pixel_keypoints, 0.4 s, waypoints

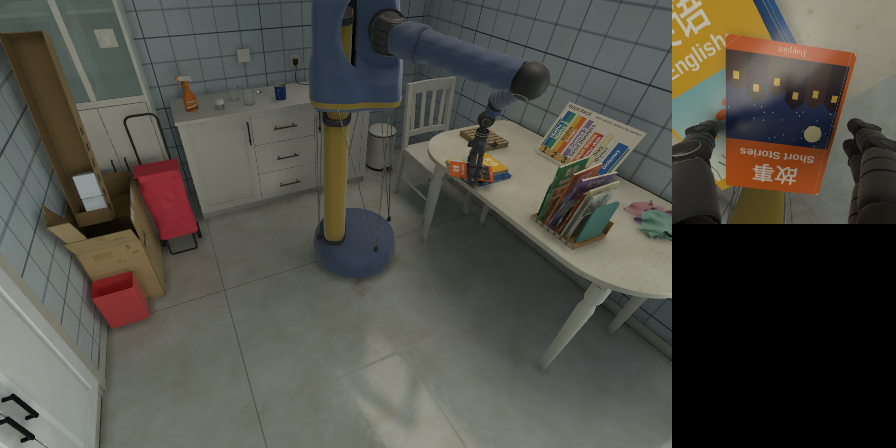R 687 -279 1808, -1 77 64, -19 63 -75, 152, tips 0 -96 174, 15 93 177, -15 93 177. Base. Camera 1754, 1 -77 -64

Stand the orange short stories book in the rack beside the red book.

R640380492633400490635424496t500515502i500490502m500491502
